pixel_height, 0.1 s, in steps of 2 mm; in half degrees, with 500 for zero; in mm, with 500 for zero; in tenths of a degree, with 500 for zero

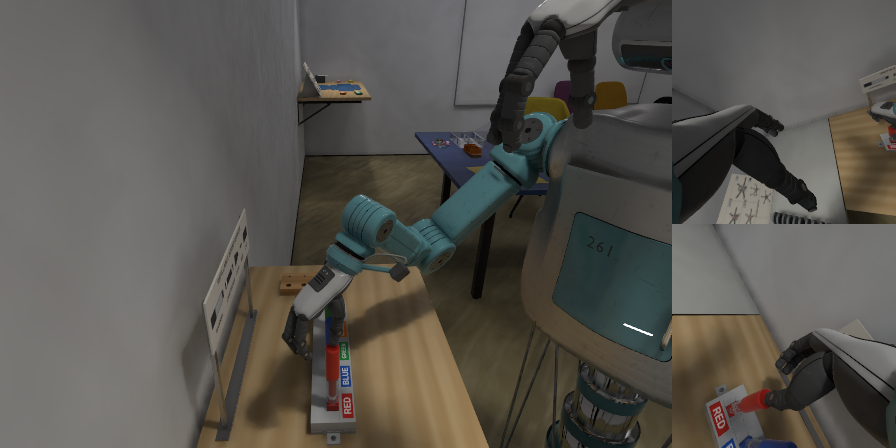R -32 479 545, 0 100 0, -86 0 -50, 37, tips 14 19 125, 24 70 125, 7 71 125. L 189 82 382, 0 100 0, 85 0 53, 96, tips 15 12 123, 21 -106 124, 4 -106 125. Base. Camera 1465, 0 43 90, 100 1 0

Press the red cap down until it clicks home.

R317343494500500501497t501504499i500499500m500500500 L545123691 B500500500
